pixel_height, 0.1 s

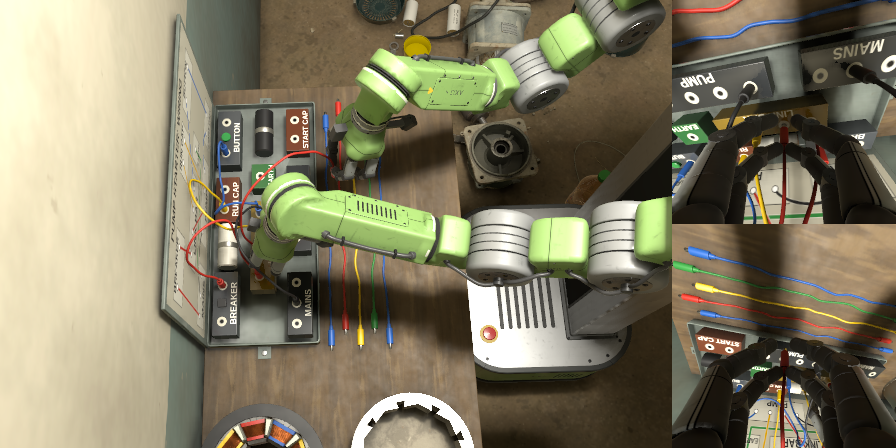R -6 1138 511, -25 96 -7, 29 0 -96, 13, tips 18 -14 147, 18 14 147, -18 9 146, -18 -9 147. L -144 1191 373, -26 96 5, -17 0 -99, 13, tips 18 14 147, 18 -14 147, -18 -8 146, -18 9 145. Base. Camera 1274, -2 94 33, 100 2 0

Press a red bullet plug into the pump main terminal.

R344163136500500500501t500500500i500500500m499489496r496509496 L267250077500500500501t500500500i500500500m500522487r500487495 B500500500
